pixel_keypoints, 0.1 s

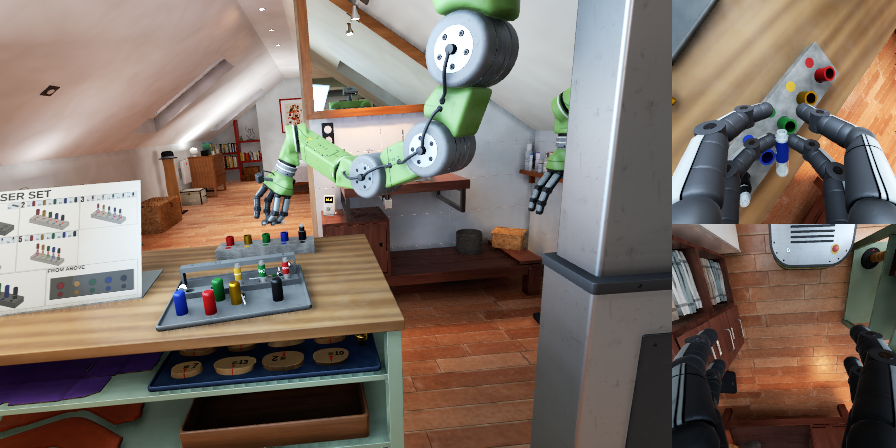R 593 -47 977, 7 97 25, -100 7 -1, 126, tips 18 -74 147, 18 74 147, -18 74 147, -18 -74 147. L -207 -17 1117, -40 86 30, -65 -50 57, 22, tips 18 19 146, 18 -19 146, -18 -15 147, -18 11 147. Base. Camera 369, -7 -96 -25

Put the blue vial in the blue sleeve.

R729402500753469500698475500 L454436504429476508434491499t500500500i500500500m500509497r500489496 B500500500
